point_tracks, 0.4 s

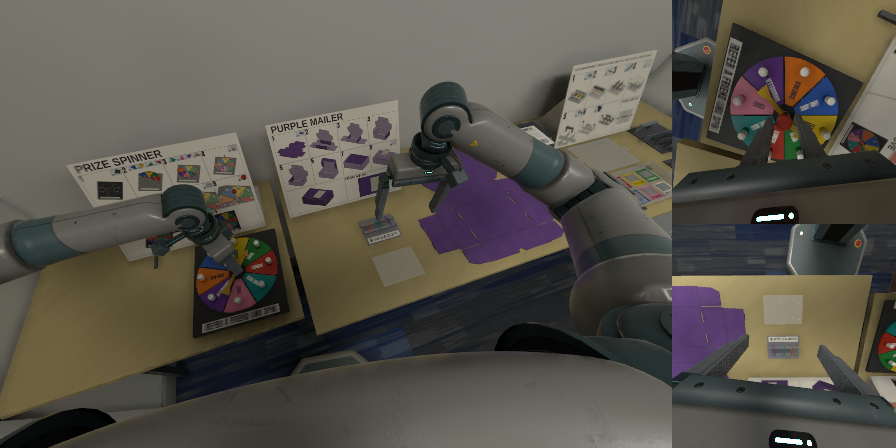R 171 -34 620, 0 55 83, -99 14 -9, 128. L -286 112 701, 1 55 83, -73 -57 38, 40. Base. Camera 1517, 0 -55 -83
0: (418.8, 174.0, 0.520)
1: (434.1, 205.2, 0.627)
2: (375.8, 213.3, 0.613)
10: (213.5, 242.3, 0.601)
11: (224.9, 256.8, 0.712)
12: (237.4, 270.6, 0.689)
base: (0.000, 0.000, 0.000)

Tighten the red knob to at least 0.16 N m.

10: (213.9, 242.6, 0.601)
11: (220.2, 267.3, 0.695)
12: (242.3, 260.1, 0.707)
